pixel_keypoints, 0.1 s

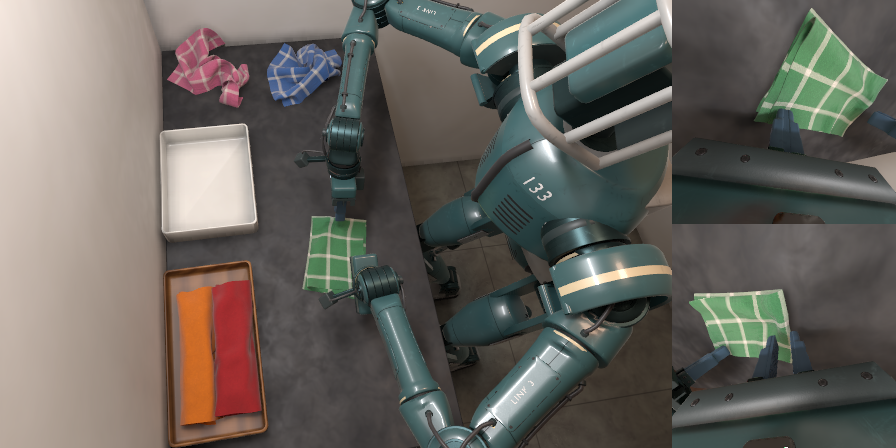R 8 -28 1138, -5 68 74, -6 -74 67, 18. L 46 123 1097, -13 8 99, -12 -99 6, 0. Camera 1063, 6 -42 -91

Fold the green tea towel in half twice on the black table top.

R507411491504483492502464492 L531589501520579501521593501
